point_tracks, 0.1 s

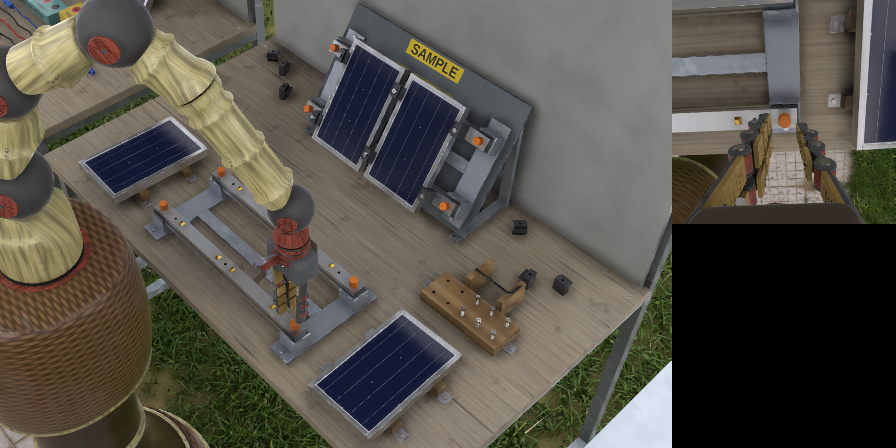R -82 161 1711, -2 68 74, 67 56 -49, 28. Base. Camera 1475, 0 -69 -73
0: (291.5, 266.9, 1.622)
1: (284.4, 299.5, 1.723)
2: (300.6, 314.8, 1.699)
base: (0.000, 0.000, 0.000)

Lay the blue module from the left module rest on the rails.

0: (291.7, 257.7, 1.604)
1: (284.2, 291.1, 1.704)
2: (300.6, 306.5, 1.680)
